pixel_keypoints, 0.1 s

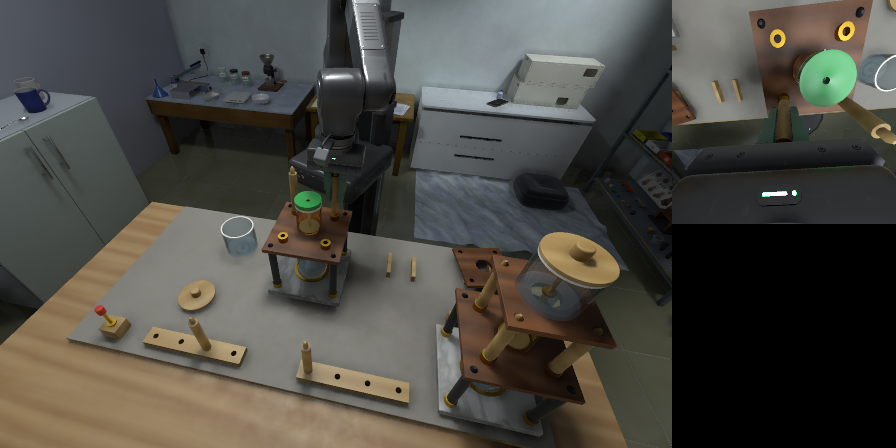R -2 -64 687, -2 74 67, -98 -15 14, 16. Base. Camera 655, 2 -74 -67

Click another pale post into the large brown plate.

R499387505503459506494458503 B500500500
